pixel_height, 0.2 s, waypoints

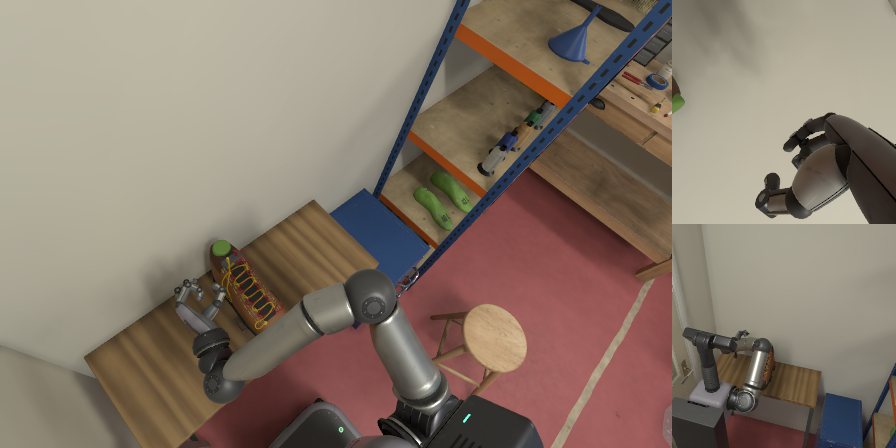R -147 708 274, 16 0 99, -99 0 16, 18, tips 14 18 91, 14 61 92, 6 36 62, -9 34 55. Base. Camera 1043, 14 84 52, 99 -17 0

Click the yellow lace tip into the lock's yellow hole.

R202282349500500500501t500500500i499500500m500500500r500500500 B500500500
